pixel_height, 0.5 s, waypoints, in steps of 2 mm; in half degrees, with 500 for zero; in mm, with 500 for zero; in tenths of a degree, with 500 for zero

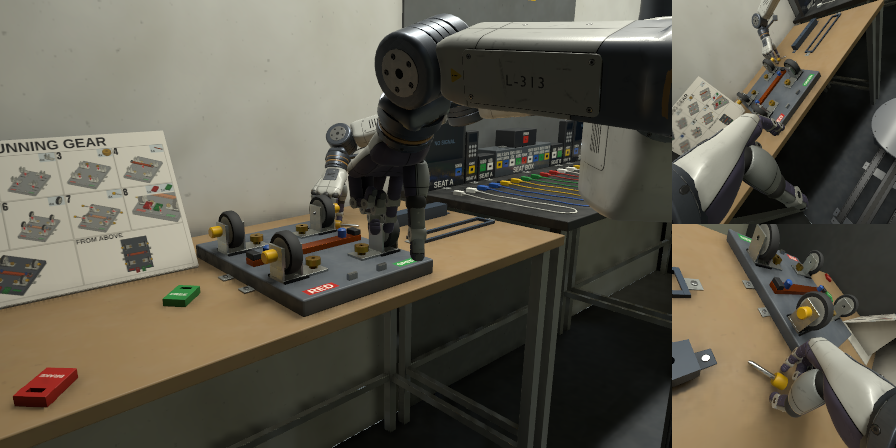R -8 328 1261, 0 100 1, -33 1 -94, 21, tips 15 22 125, 15 72 126, 6 44 74, -10 41 65, -22 39 60. L 71 173 596, 0 100 0, 25 0 -97, 96, tips 15 12 123, 24 -106 124, 6 -106 125, -10 -40 66, -21 -39 60. Base. Camera 1164, -1 25 97, 100 2 0

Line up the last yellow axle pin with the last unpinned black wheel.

R335222418500500500489t500508500i500491500m500499500r500500500l500500500 L397235496t500500500i500500500m500500500r500500499l500500500 B500500500
